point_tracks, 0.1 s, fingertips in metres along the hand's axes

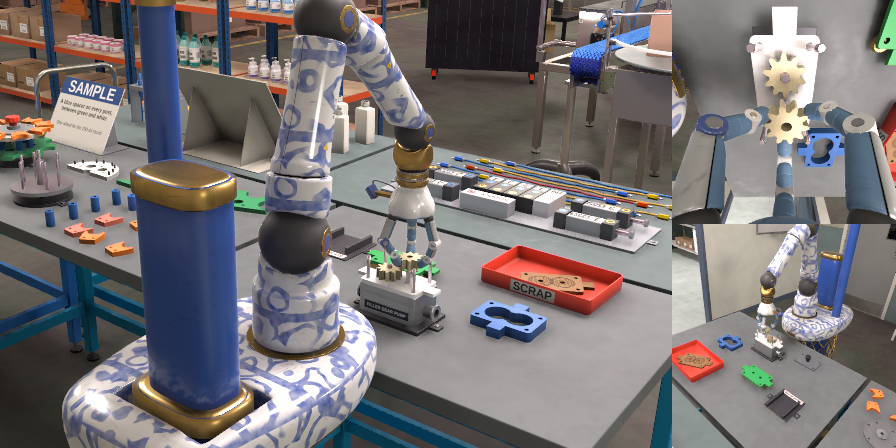R 140 64 1646, 0 93 36, 93 -13 35, 40, tips 0 -25 145, 28 17 146, -22 13 146. Base. Camera 784, 1 -93 -36
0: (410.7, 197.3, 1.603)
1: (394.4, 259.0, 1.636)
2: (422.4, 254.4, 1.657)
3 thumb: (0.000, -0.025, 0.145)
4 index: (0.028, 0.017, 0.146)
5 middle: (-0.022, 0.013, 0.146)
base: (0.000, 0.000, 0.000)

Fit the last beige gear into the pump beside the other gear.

0: (410.6, 198.4, 1.604)
1: (398.0, 259.5, 1.639)
2: (418.8, 256.0, 1.655)
3 thumb: (0.001, -0.018, 0.142)
4 index: (0.009, 0.007, 0.138)
5 middle: (-0.008, 0.012, 0.141)
